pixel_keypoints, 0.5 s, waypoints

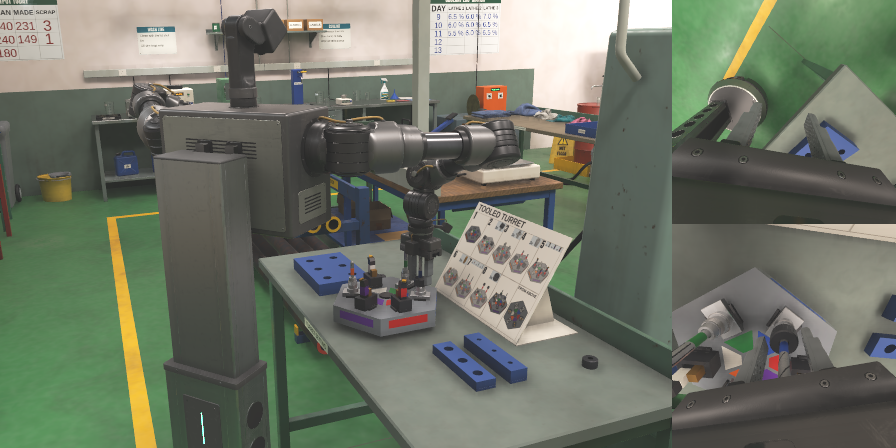R 231 148 1792, 3 96 27, 64 19 -75, 45. L -346 -53 2135, 2 96 27, 71 -21 67, 58. Base. Camera 751, -2 -96 -27

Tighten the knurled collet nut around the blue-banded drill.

R583517500572582482593577518 B500500500
